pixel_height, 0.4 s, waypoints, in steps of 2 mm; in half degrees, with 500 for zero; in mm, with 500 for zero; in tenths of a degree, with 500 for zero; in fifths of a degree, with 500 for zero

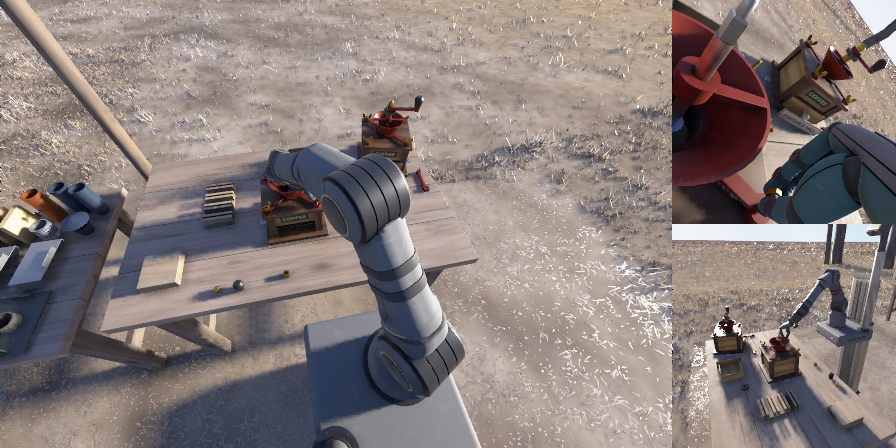R -61 574 516, 5 100 -4, 58 1 81, 4, tips 13 28 105, 17 40 104, 4 48 105. Base. Head -11 54. Camera 1525, 0 81 58, 100 0 0

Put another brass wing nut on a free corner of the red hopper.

R314195475500508499496t497513495i500498499m500491495 B500500500 E500499
